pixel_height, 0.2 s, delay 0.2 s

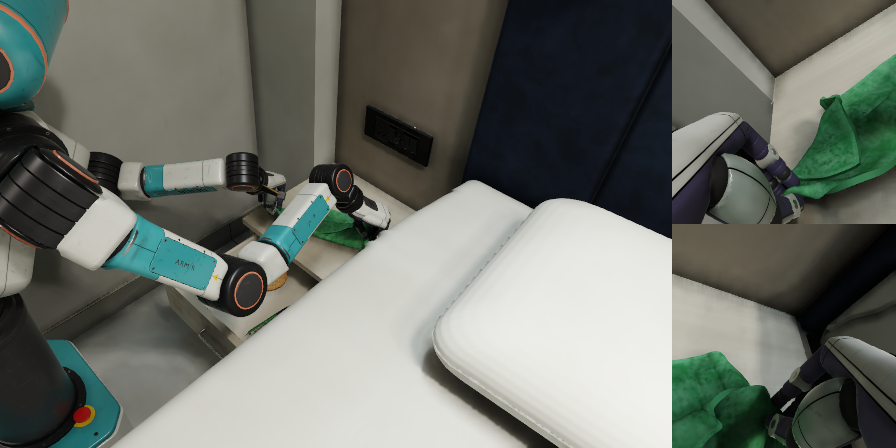R 115 869 884, -1 100 0, 98 1 18, 0, tips 16 41 122, 21 58 122, 3 53 125, -13 49 120, -28 51 106. L -120 869 975, 1 100 4, -36 4 -93, 0, tips 15 -38 123, 21 -54 121, 4 -51 124, -12 -47 119, -28 -50 106. Camera 1035, 3 69 73, 100 -4 0

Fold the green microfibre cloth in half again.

R373217215500505496500t501513495i500497499m501491496r500500500l500501500 L282184217502502499500t502484493i499508497m500506497r500499500l500500500
